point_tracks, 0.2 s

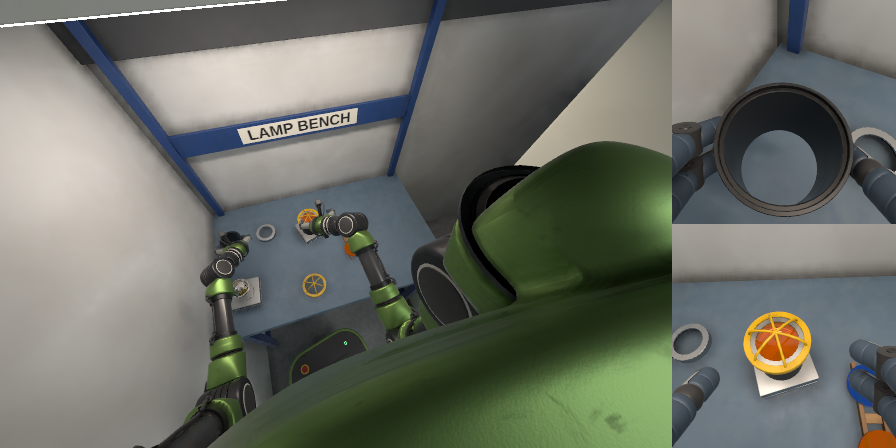R -77 -22 861, -27 -21 94, 93 -32 20, 92, tips 0 -55 145, 12 54 146, -12 54 146. L -412 76 894, -49 -16 85, 79 -51 36, 75, tips 0 46 145, 12 -46 147, -12 -46 146. Base. Camera 953, 0 -53 -85
0: (321.7, 223.7, 0.748)
1: (301.0, 221.8, 0.849)
2: (328.5, 212.7, 0.872)
3: (0.000, -0.055, 0.145)
4: (0.012, 0.054, 0.146)
5: (-0.012, 0.054, 0.146)
10: (235.1, 250.0, 0.792)
11: (242.7, 235.8, 0.911)
12: (220.2, 248.5, 0.877)
13: (0.000, 0.046, 0.145)
14: (0.012, -0.046, 0.147)
15: (-0.012, -0.046, 0.146)
base: (0.000, 0.000, 0.000)

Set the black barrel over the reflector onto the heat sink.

0: (321.6, 223.7, 0.748)
1: (300.9, 221.8, 0.850)
2: (328.5, 212.7, 0.872)
10: (234.2, 268.9, 0.724)
11: (240.7, 252.0, 0.841)
12: (220.1, 264.2, 0.812)
13: (0.000, 0.028, 0.143)
14: (0.012, -0.032, 0.146)
15: (-0.012, -0.031, 0.145)
